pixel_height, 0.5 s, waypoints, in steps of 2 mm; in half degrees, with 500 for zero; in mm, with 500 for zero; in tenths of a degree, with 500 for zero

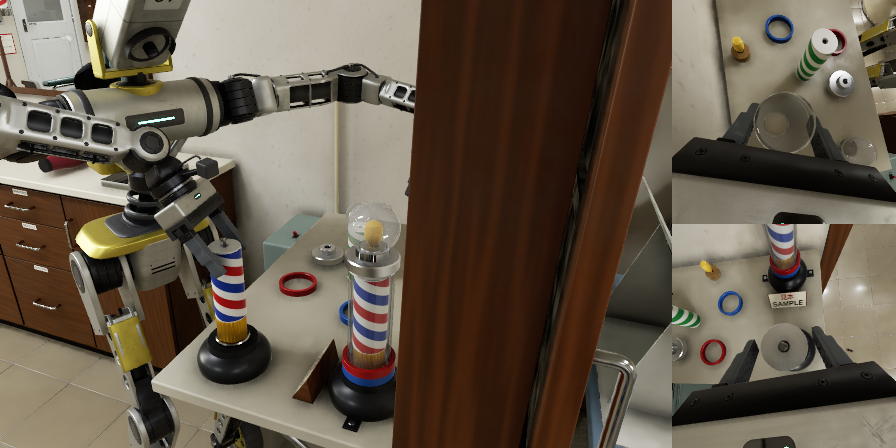R -173 391 724, 56 82 -13, -22 -1 -98, 76. L 203 430 1092, -38 82 -42, -74 0 67, 67. Base. Camera 1399, 0 42 91, 100 0 0

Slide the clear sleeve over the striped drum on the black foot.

R219246513500500500500 L423187494500500500495 B500500500
